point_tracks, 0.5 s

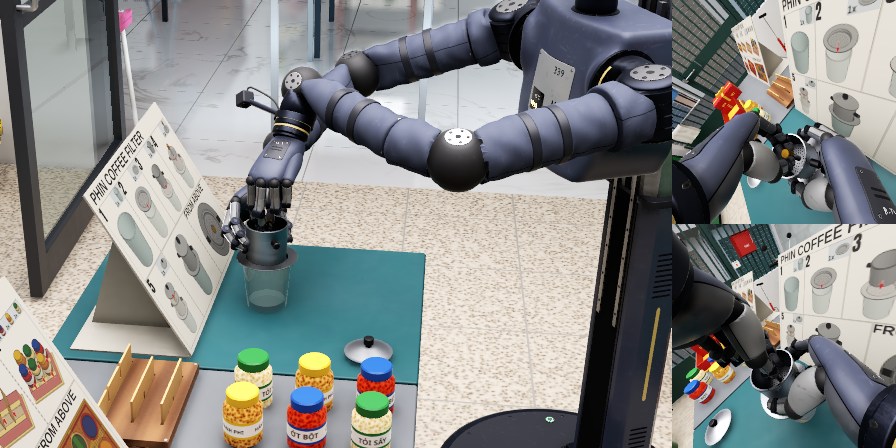R -116 25 1841, 36 78 -52, -91 16 -38, 60, tips 14 9 124, 23 84 125, 6 83 125, -10 43 56, -22 42 51. L -113 -7 1823, -1 92 40, 43 -36 83, 8, tips 15 -34 124, 24 -56 125, 6 -58 125, -10 -40 65, -22 -39 59. Base. Camera 929, 2 -90 -43
0: (241.5, 182.5, 1.903)
1: (286.7, 234.1, 1.857)
2: (241.5, 242.1, 1.826)
3: (0.014, 0.009, 0.124)
4: (0.023, 0.084, 0.125)
5: (0.006, 0.083, 0.125)
6: (-0.010, 0.043, 0.056)
7: (-0.022, 0.042, 0.051)
10: (264.4, 149.3, 1.775)
11: (269.4, 215.8, 1.835)
12: (261.2, 221.8, 1.812)
13: (0.015, -0.034, 0.124)
14: (0.024, -0.056, 0.125)
15: (0.006, -0.058, 0.125)
16: (-0.010, -0.040, 0.065)
17: (-0.022, -0.039, 0.059)
base: (0.000, 0.000, 0.000)

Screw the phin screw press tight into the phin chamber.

0: (241.6, 182.8, 1.902)
1: (282.7, 235.2, 1.853)
2: (245.9, 241.8, 1.828)
3: (0.017, 0.047, 0.116)
4: (0.022, 0.067, 0.124)
5: (0.006, 0.066, 0.121)
6: (-0.010, 0.044, 0.055)
7: (-0.021, 0.041, 0.052)
10: (264.5, 150.0, 1.773)
11: (272.2, 219.3, 1.822)
12: (259.9, 219.7, 1.821)
13: (0.016, -0.050, 0.119)
14: (0.022, -0.049, 0.122)
15: (0.005, -0.050, 0.121)
16: (-0.010, -0.040, 0.059)
17: (-0.021, -0.040, 0.055)
